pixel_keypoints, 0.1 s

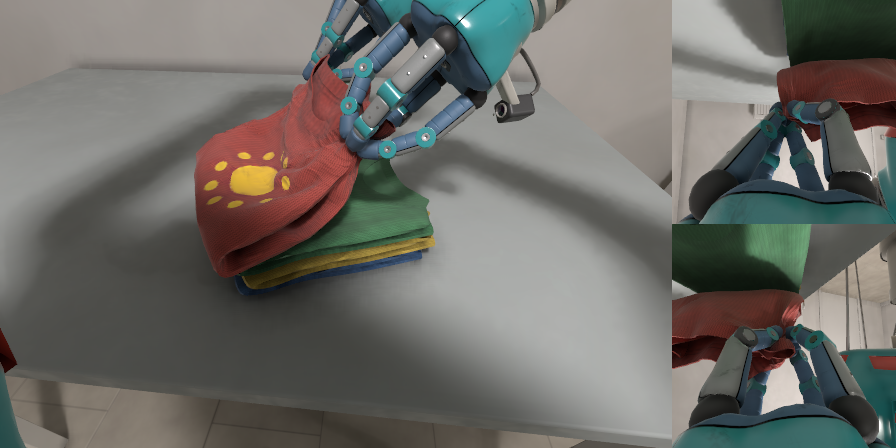R 22 -69 242, -71 63 31, -27 15 -95, 4, tips 0 -10 123, 7 0 124, 0 8 124, -11 0 124. L -21 -175 347, -72 62 31, 64 77 -7, 1, tips 0 13 122, 6 0 128, 0 -2 126, -6 0 128. Base. Head 36 42. Camera 259, 0 -74 -67

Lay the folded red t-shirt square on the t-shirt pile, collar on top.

R667218569544394552540392574t500528478i463500464m500460461r539500464 L575167552499301549490286548t500474481i451500455m500544458r549500455 B500500500 E499500
